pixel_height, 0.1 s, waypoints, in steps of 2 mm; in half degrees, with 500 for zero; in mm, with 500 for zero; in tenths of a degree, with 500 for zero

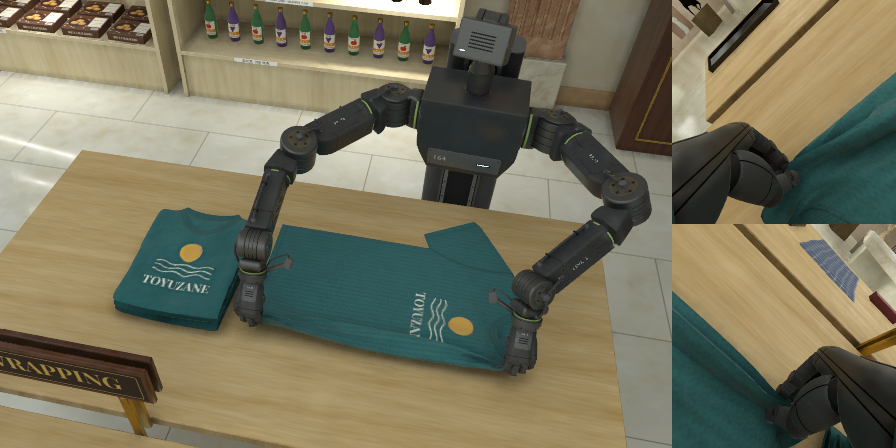R -170 1216 882, 3 98 18, -19 18 -96, 1, tips 14 29 104, 17 43 106, 7 42 105, -10 39 103, -23 40 92. L 406 1216 764, 3 98 17, 19 -18 97, 0, tips 18 -40 101, 16 -53 106, 5 -49 106, -11 -43 102, -24 -44 92. Base. Camera 2055, 1 71 70, 100 -1 0

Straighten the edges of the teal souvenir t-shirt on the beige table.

R256323414502500500499t503534481i498480490m497490495r500500500l500501500 L506368415502500500500t499478486i500522491m499511494r501500500l500500500
